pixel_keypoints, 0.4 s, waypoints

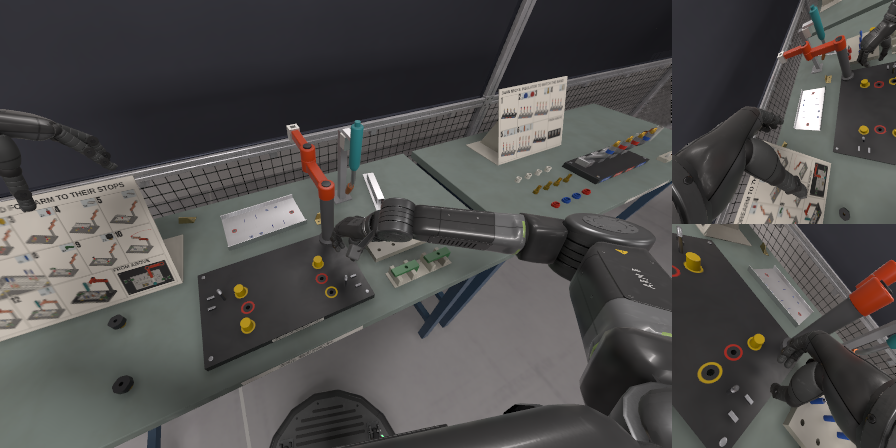R 28 75 660, -2 67 75, -71 -54 46, 33, tips 15 23 125, 23 71 125, 6 71 125, -10 41 65, -21 39 59. L -427 -68 393, 0 68 74, -44 66 -61, 96, tips 15 12 123, 21 -106 124, 4 -106 125, -13 -107 122, -28 -104 102. Base. Head -9 47. Camera 613, 0 -68 -73

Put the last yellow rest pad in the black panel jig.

R567465557568518552547505545t500499500i500500500r500499501l500500500 L159320501
